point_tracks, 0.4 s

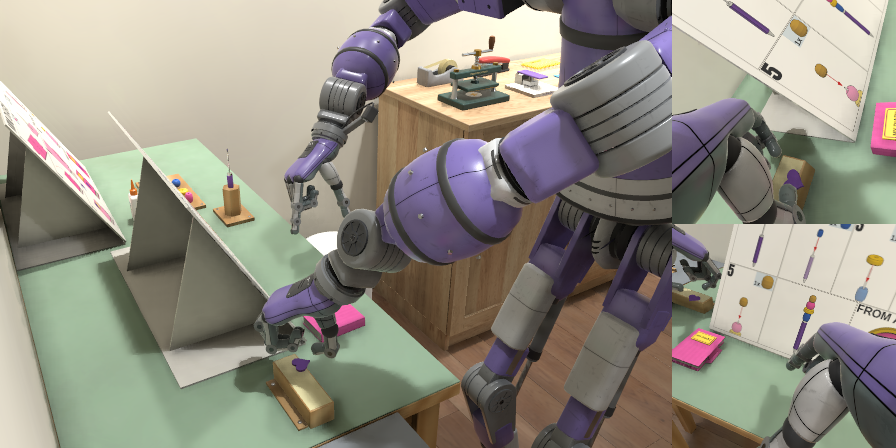R -28 -9 1122, 21 97 15, -85 26 -47, 62, tips 15 -6 124, 15 99 126, 6 43 74, -10 40 66. L -50 174 860, 1 88 47, 97 11 -22, 20, tips 17 -22 106, 17 -71 108, 6 -43 75, -10 -40 66. Base. Camera 1385, -1 -88 -47
0: (304.2, 150.2, 1.103)
1: (338.9, 212.0, 1.141)
2: (298.7, 224.0, 1.103)
3: (0.015, -0.006, 0.124)
4: (0.015, 0.099, 0.126)
5: (0.006, 0.043, 0.074)
6: (-0.010, 0.040, 0.066)
10: (294.2, 277.2, 0.803)
11: (312.1, 355.4, 0.855)
12: (283.5, 350.8, 0.864)
13: (0.017, -0.022, 0.106)
14: (0.017, -0.071, 0.108)
15: (0.006, -0.043, 0.075)
16: (-0.010, -0.040, 0.066)
base: (0.000, 0.000, 0.000)

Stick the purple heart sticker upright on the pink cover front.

0: (304.1, 150.2, 1.103)
1: (338.9, 212.0, 1.141)
2: (298.5, 224.0, 1.102)
5: (0.006, 0.044, 0.073)
10: (295.1, 292.5, 0.814)
11: (312.6, 368.8, 0.866)
12: (284.3, 364.1, 0.875)
15: (0.006, -0.044, 0.075)
